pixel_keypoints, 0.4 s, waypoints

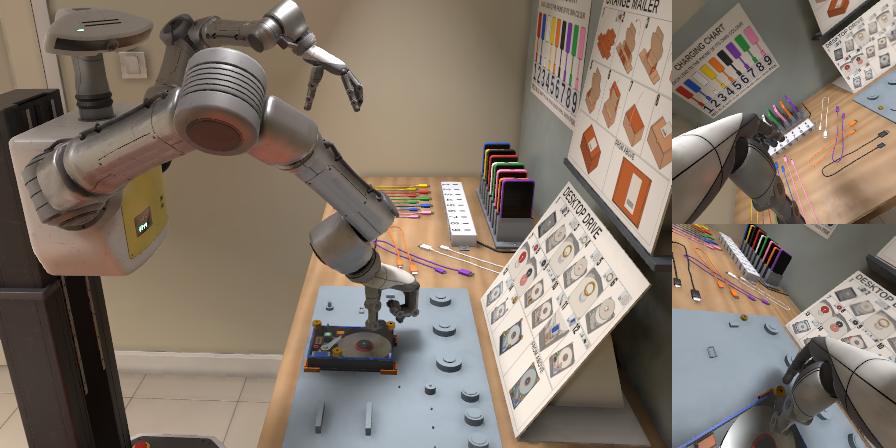R 101 182 1157, 5 92 40, 87 -23 42, 11, tips 16 31 122, 18 71 124, 7 46 80, -11 43 71. L -10 -292 1565, 3 92 38, -100 -1 9, 104, tips 9 10 133, 25 -112 135, 6 -113 135, -11 -113 131. Base. Camera 662, -2 -92 -38

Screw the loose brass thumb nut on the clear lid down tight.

R551560502548648506560646496t501506500i501492500m500500500r500500500 L493249500470323500520322500 B500500500
